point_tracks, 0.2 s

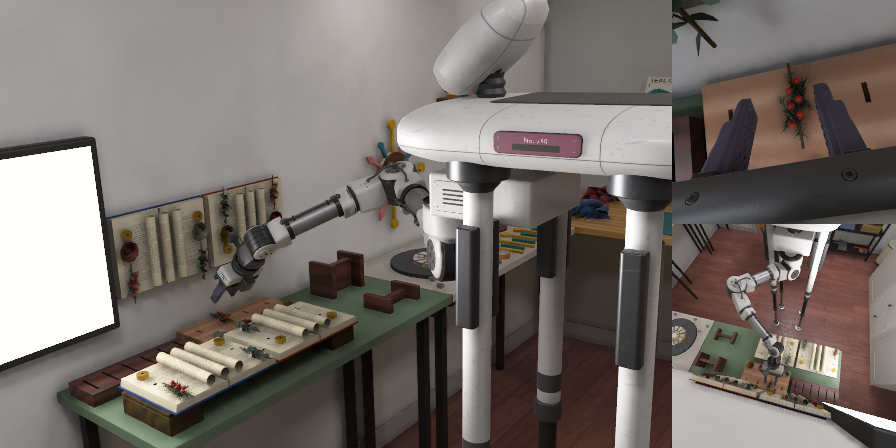R -287 180 1824, -49 61 62, 65 -23 73, 47. Base. Camera 723, -5 -97 -25
0: (241.8, 266.3, 1.749)
1: (212.7, 297.2, 1.799)
2: (232.7, 289.4, 1.848)
base: (0.000, 0.000, 0.000)

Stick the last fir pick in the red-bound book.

0: (241.1, 266.0, 1.758)
1: (212.1, 296.7, 1.809)
2: (232.0, 289.0, 1.857)
